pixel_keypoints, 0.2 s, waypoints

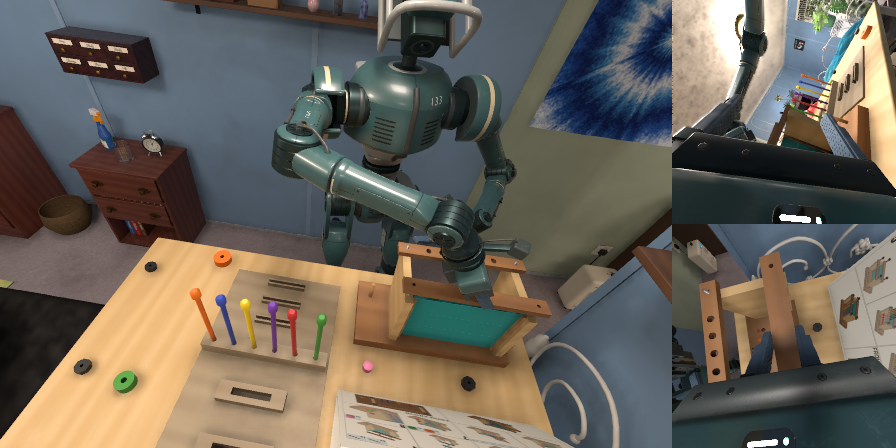R 290 138 600, 52 66 54, -12 68 -72, 31. L 247 -2 810, -86 2 -51, -33 75 58, 110. Base. Camera 719, 9 -72 -69

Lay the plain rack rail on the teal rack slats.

R629549500645598482648611519 L621496500 B500500500
